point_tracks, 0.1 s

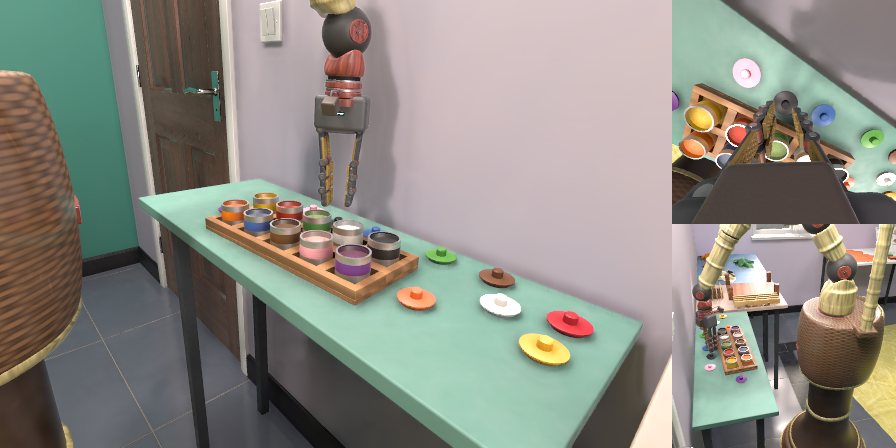R 4 -56 742, -5 94 35, 97 12 -19, 28. Camera 275, 4 -94 -35
0: (340.5, 128.9, 0.700)
1: (324.9, 192.1, 0.746)
2: (349.4, 194.7, 0.737)

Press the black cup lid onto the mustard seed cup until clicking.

0: (339.4, 132.9, 0.703)
1: (324.6, 195.7, 0.749)
2: (349.0, 198.1, 0.740)
